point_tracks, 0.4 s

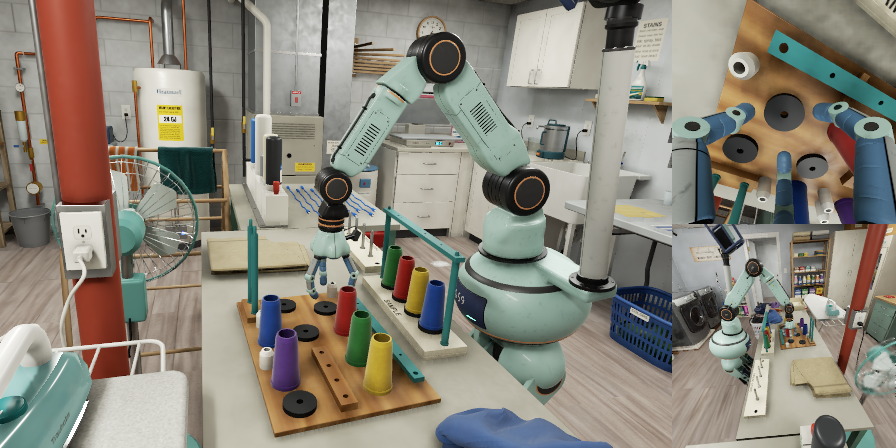R -19 153 1062, -5 95 30, 28 30 -91, 69, tips 0 -42 147, 37 21 147, -36 21 147. Base. Camera 525, 5 -95 -29
0: (329.4, 239.6, 1.026)
1: (322.4, 279.1, 1.102)
2: (332.0, 295.1, 1.022)
3: (0.000, -0.042, 0.147)
4: (0.037, 0.021, 0.147)
5: (-0.036, 0.021, 0.147)
base: (0.000, 0.000, 0.000)

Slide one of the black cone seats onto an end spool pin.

0: (329.0, 247.2, 1.026)
1: (321.9, 286.3, 1.102)
2: (331.5, 302.8, 1.021)
3: (0.000, -0.043, 0.147)
5: (-0.037, 0.021, 0.147)
